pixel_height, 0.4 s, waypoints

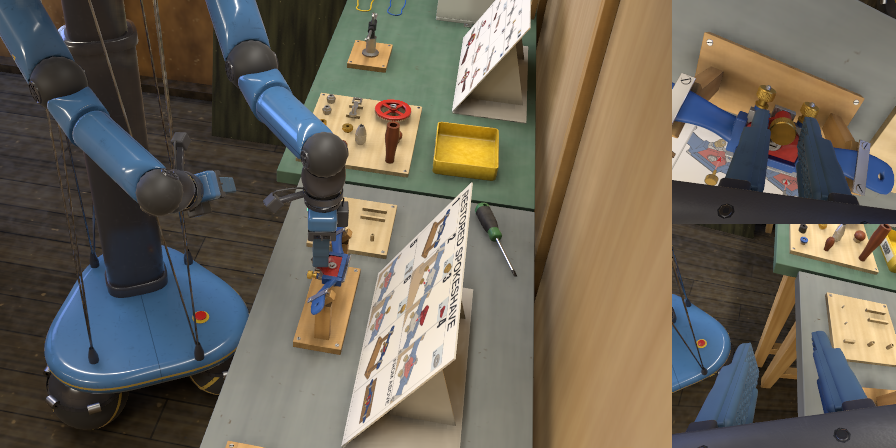R -184 961 1217, 30 56 77, 91 -41 -6, 46. L 15 1019 1109, 0 100 0, -2 0 100, 26. Base. Camera 1157, 3 65 76, 100 -4 0

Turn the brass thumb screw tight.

R216188196 L320253139500405500500 B500500500
